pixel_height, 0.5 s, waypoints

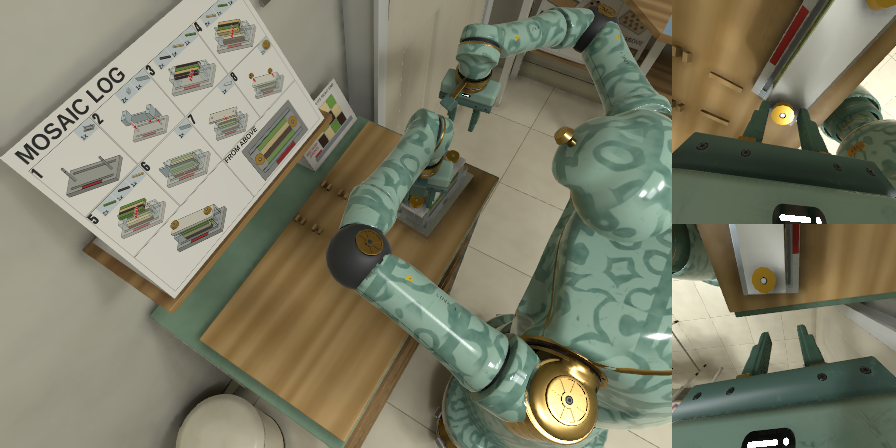R 221 830 714, 0 100 1, -89 0 46, 37. L 110 862 535, -1 100 -1, 96 1 -27, 39. Base. Camera 972, -6 87 49, 100 7 0

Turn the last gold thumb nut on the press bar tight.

R461121141 L417199109502370502500 B500500500
